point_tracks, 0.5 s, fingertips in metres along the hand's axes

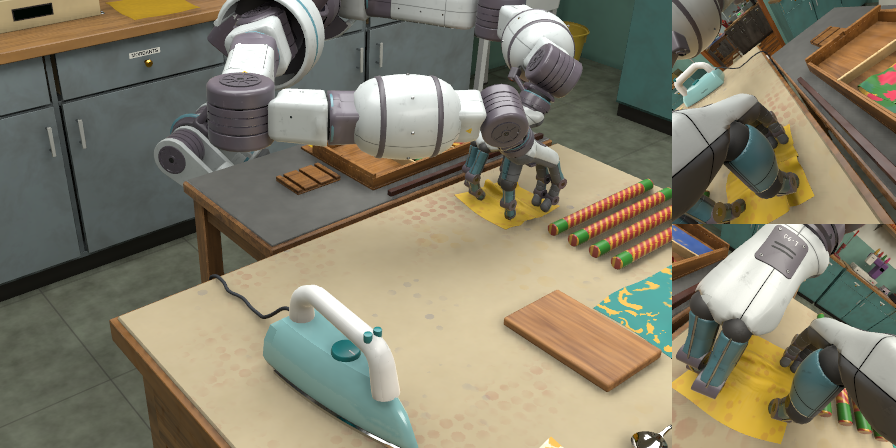R 367 -37 1607, -1 85 52, 84 -28 46, 56, tips 21 20 153, 30 96 154, 6 96 154. L 312 -83 1683, -1 86 51, 83 -28 49, 53, tips 22 -22 153, 30 -94 155, 6 -98 155. Base. Camera 808, 0 -86 -51
0: (532.8, 147.7, 1.544)
1: (510.1, 208.9, 1.589)
2: (539.0, 198.4, 1.624)
3 thumb: (0.021, 0.020, 0.153)
4 index: (0.030, 0.096, 0.154)
5 middle: (0.006, 0.096, 0.154)
10: (495.6, 127.6, 1.622)
11: (502.4, 177.3, 1.701)
12: (475.9, 186.7, 1.665)
13 thumb: (0.022, -0.022, 0.153)
14 index: (0.030, -0.094, 0.155)
15 middle: (0.006, -0.098, 0.155)
base: (0.000, 0.000, 0.000)

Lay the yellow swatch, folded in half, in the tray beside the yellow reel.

0: (532.9, 148.3, 1.544)
1: (510.2, 209.4, 1.589)
2: (539.0, 199.0, 1.625)
3 thumb: (0.021, 0.020, 0.154)
4 index: (0.030, 0.097, 0.154)
5 middle: (0.006, 0.097, 0.154)
10: (496.3, 127.9, 1.623)
11: (508.9, 175.5, 1.710)
12: (470.3, 189.1, 1.658)
13 thumb: (0.022, -0.006, 0.154)
14 index: (0.030, -0.111, 0.154)
15 middle: (0.006, -0.114, 0.154)
